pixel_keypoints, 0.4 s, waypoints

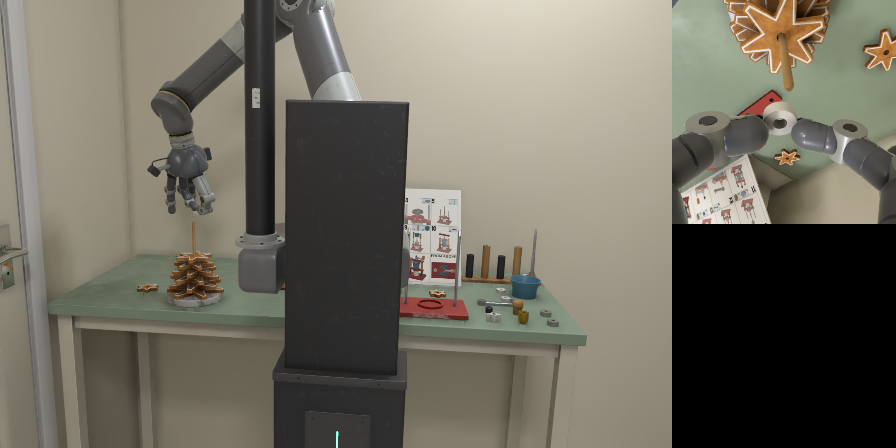R -352 -33 1452, 11 91 40, -66 -24 71, 14, tips 0 -23 158, 30 94 176, 0 15 160, -30 95 176. Base. Camera 491, 2 -98 -19

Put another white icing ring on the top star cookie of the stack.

R347414500360481504355478497t500504498i500500500m500494497r500500500 B500500500
